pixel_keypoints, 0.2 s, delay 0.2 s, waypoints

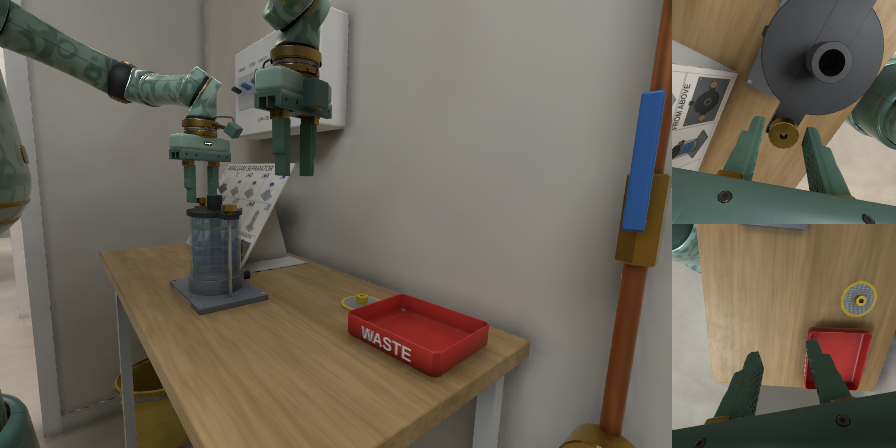R -58 -80 486, -3 99 15, 55 -11 83, 42. L -278 -57 713, -3 99 13, -59 9 -80, 37. Base. Camera 240, 3 -99 -14

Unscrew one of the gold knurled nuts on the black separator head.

R459282499444413499472415500 L365369500366458518367457481 B500501500
